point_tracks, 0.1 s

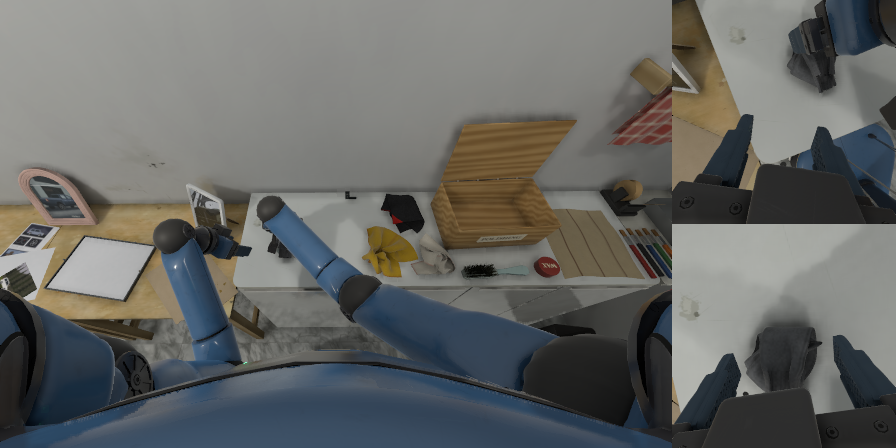R -169 14 878, -2 22 97, 100 -3 3, 94. L -287 64 748, 22 17 96, 86 43 -27, 60. Base. Head 0 58. Camera 832, 0 -53 -85
0: (278.6, 218.8, 0.761)
1: (268.8, 227.7, 0.876)
2: (302.2, 226.6, 0.879)
10: (208.1, 240.6, 0.633)
11: (247.1, 251.1, 0.738)
12: (226.3, 238.8, 0.759)
base: (0.000, 0.000, 0.000)
head: (0.002, 1.011)

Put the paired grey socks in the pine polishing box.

0: (278.8, 219.6, 0.766)
1: (269.1, 228.2, 0.881)
2: (302.3, 227.2, 0.884)
10: (208.2, 240.6, 0.633)
11: (247.1, 251.1, 0.738)
12: (226.3, 238.8, 0.759)
